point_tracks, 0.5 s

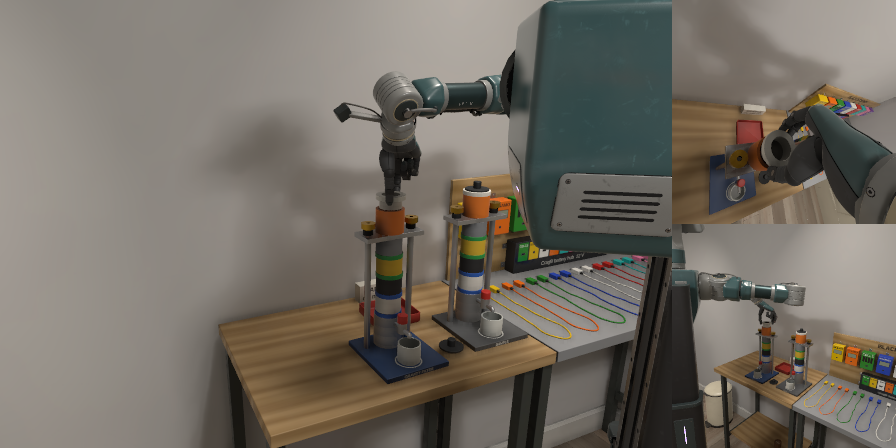R 113 -61 1046, 1 96 28, 19 -28 94, 54, tips 15 10 125, 24 80 126, 6 79 125, -10 42 56, -22 42 51. Base. Camera 595, -1 -96 -29
0: (391.8, 133.8, 1.012)
1: (388.8, 197.2, 1.011)
2: (391.8, 189.0, 1.081)
3: (0.015, 0.010, 0.125)
4: (0.024, 0.080, 0.126)
5: (0.006, 0.079, 0.125)
6: (-0.010, 0.042, 0.056)
7: (-0.022, 0.042, 0.051)
base: (0.000, 0.000, 0.000)

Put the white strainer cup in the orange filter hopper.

0: (391.5, 144.4, 1.019)
1: (388.8, 206.4, 1.025)
2: (391.2, 199.4, 1.080)
3: (0.016, 0.032, 0.122)
4: (0.023, 0.069, 0.124)
5: (0.006, 0.068, 0.122)
6: (-0.010, 0.043, 0.056)
7: (-0.021, 0.041, 0.052)
